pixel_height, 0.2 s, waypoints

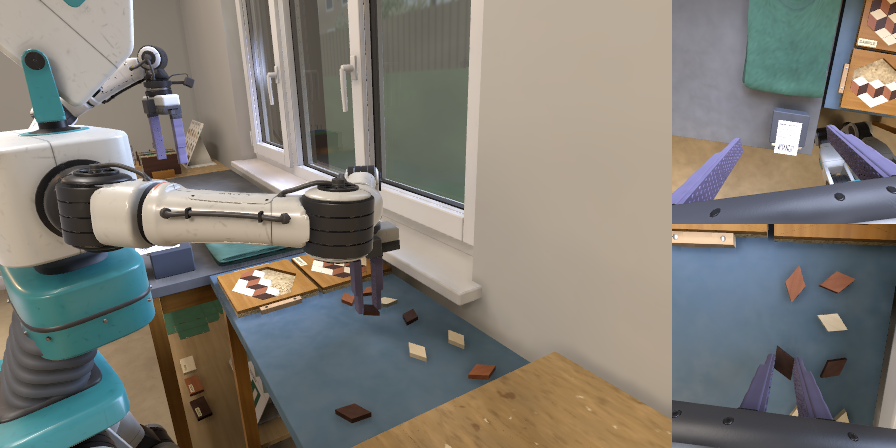R 37 452 789, 0 100 0, 94 0 34, 28. L -473 189 1204, 0 100 0, 69 0 -72, 128. Base. Camera 505, -2 33 94, 100 6 0

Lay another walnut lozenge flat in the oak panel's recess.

R349296054500489501472 L171156316 B500500500
